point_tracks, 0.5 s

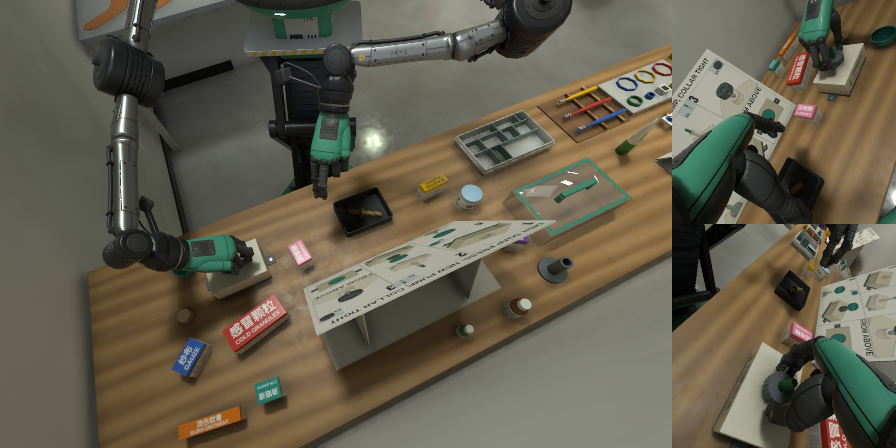R -236 84 686, 3 46 89, 94 -32 13, 41, tips 15 18 125, 24 75 126, 6 74 125, -10 40 66, -21 40 59. L -22 -116 679, 5 44 89, 19 -88 43, 96, tips 15 13 123, 24 -106 124, 7 -106 125, -10 -40 66, -22 -39 59. Base. Camera 1517, -4 -46 -89
0: (208.3, 238.4, 0.579)
1: (216.0, 265.1, 0.682)
2: (242.9, 255.9, 0.690)
3: (0.015, 0.018, 0.125)
4: (0.024, 0.075, 0.126)
5: (0.006, 0.074, 0.125)
6: (-0.010, 0.040, 0.066)
7: (-0.021, 0.040, 0.059)
10: (319.9, 132.4, 0.572)
11: (330.1, 150.3, 0.704)
12: (319.7, 192.8, 0.654)
13: (0.015, 0.013, 0.123)
14: (0.024, -0.106, 0.124)
15: (0.007, -0.106, 0.125)
16: (-0.010, -0.040, 0.066)
17: (-0.022, -0.039, 0.059)
base: (0.000, 0.000, 0.000)

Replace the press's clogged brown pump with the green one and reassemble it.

0: (208.4, 238.8, 0.579)
1: (221.0, 261.3, 0.686)
2: (238.5, 260.0, 0.686)
3: (0.017, 0.049, 0.116)
4: (0.022, 0.058, 0.122)
5: (0.006, 0.060, 0.121)
6: (-0.010, 0.040, 0.063)
7: (-0.021, 0.040, 0.056)
10: (320.0, 132.4, 0.572)
11: (330.1, 150.3, 0.704)
12: (319.7, 192.8, 0.654)
13: (0.015, 0.012, 0.123)
14: (0.024, -0.105, 0.124)
15: (0.007, -0.105, 0.125)
17: (-0.021, -0.039, 0.059)
